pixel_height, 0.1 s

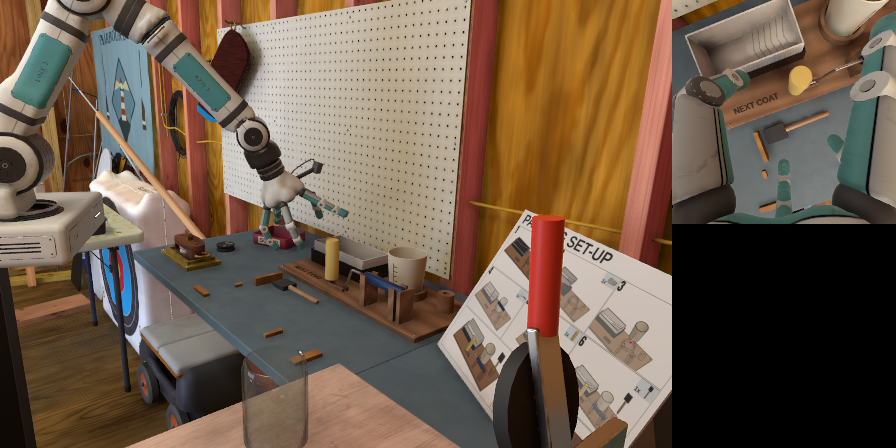R -76 334 1158, 41 90 15, -52 37 -77, 125, tips 0 -72 147, 113 -37 129, 41 56 147, -42 57 147, -109 -35 133. Base. Camera 480, 0 26 96, 100 -2 0

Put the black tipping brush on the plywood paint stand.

R296236130500508505484t500506500i499500501m494491500r507491500l497499497 B500500500
